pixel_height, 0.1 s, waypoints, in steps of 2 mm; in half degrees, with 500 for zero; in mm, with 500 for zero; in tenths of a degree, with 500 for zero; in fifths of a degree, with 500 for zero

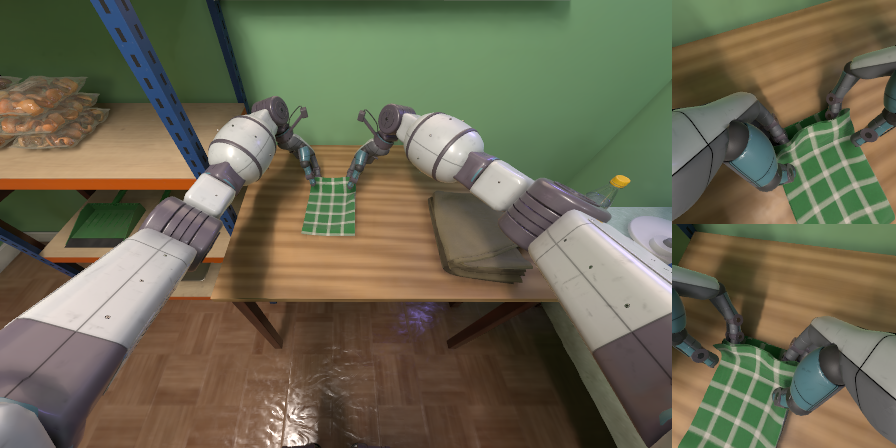R 50 571 636, -45 68 -57, -7 61 79, 26, tips 21 36 153, 30 80 154, 6 84 154. L -77 570 650, 34 69 -64, -21 -61 -76, 24, tips 21 -36 153, 30 -80 154, 6 -81 155. Base. Head 0 52. Camera 1385, 0 78 62, 100 0 0

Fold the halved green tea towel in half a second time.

R349182407500500500499t500500500i500501500m500498500 L313179408500500500499t500500500i500500500m500501500 B499500500 E495498
